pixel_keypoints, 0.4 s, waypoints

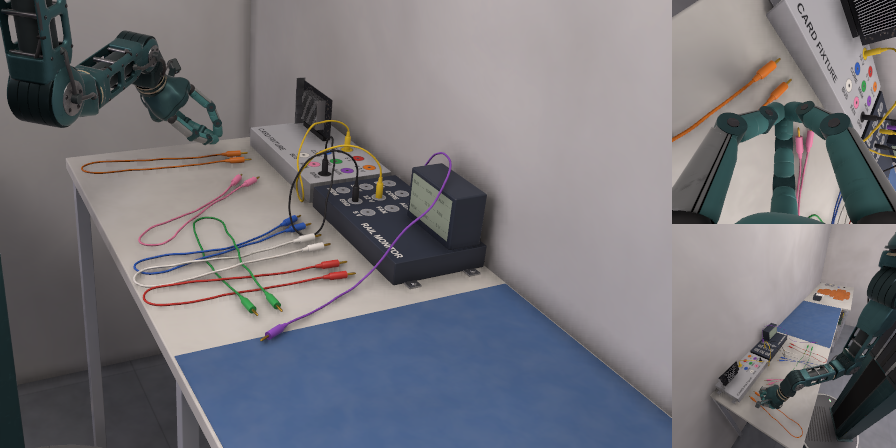R -241 -175 1678, 65 54 54, 63 2 -78, 0, tips 0 -7 154, 7 4 154, -7 4 154. Base. Camera 677, 6 -89 -45

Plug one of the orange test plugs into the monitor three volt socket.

R330309501374367501379367501t500506497i493496496m507496496 B500500500
